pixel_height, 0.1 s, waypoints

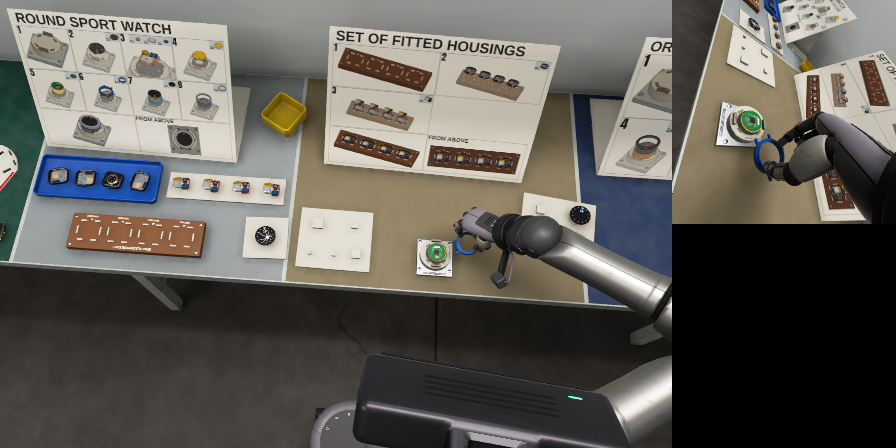R 242 1095 393, 0 100 -1, -71 1 71, 16, tips 12 20 104, 12 59 105, 5 38 53, -9 36 47. Base. Camera 1165, -1 93 36, 100 1 0

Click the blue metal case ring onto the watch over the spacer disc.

R452242071500455501484t501512498i502487497m500499501r500500500 B500500500
